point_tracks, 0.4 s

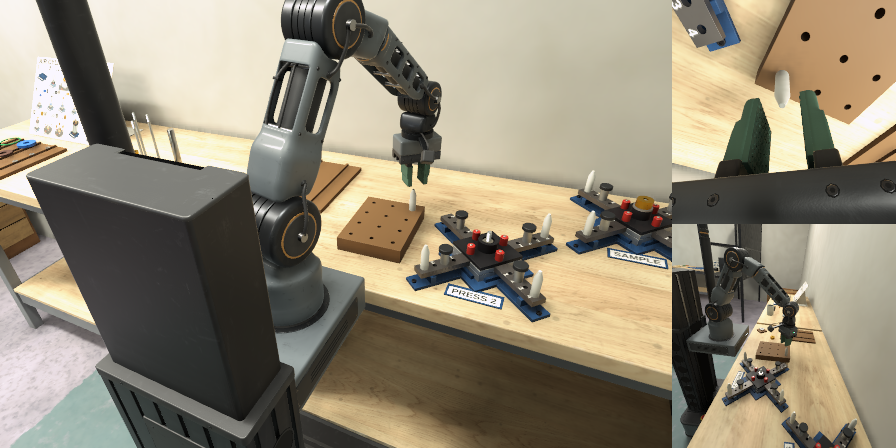R 183 -107 1034, 4 85 53, -97 16 -19, 27. Base. Camera 1465, -5 -84 -54
0: (416.7, 126.9, 0.971)
1: (423.2, 175.3, 1.038)
2: (404.2, 178.2, 1.029)
base: (0.000, 0.000, 0.000)

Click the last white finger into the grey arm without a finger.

0: (415.9, 131.5, 0.988)
1: (422.2, 178.6, 1.057)
2: (403.6, 181.5, 1.048)
